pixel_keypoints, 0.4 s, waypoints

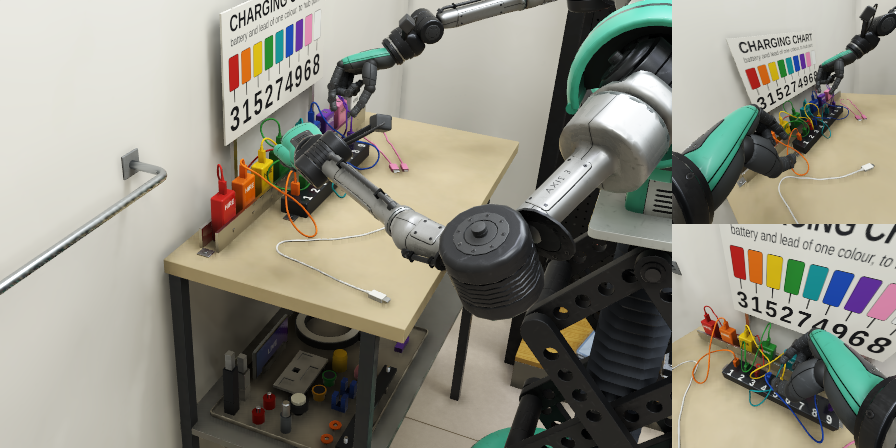R 17 -227 1555, -29 95 5, -93 -30 20, 14, tips 15 26 124, 15 67 125, 7 43 74, -10 40 66, -22 39 59. L -27 -93 1305, 15 41 90, 50 75 -43, 14, tips 15 -26 124, 15 -68 125, 7 -43 74, -10 -40 66, -22 -39 59. Base. Camera 744, 4 -87 -50

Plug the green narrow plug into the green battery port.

R488232526481323528462315530t500500500i500500500m500500499r500500499l500500500 L469357500489427499477400501t500500500i500500500m500500499r500500500l501499500 B500500500
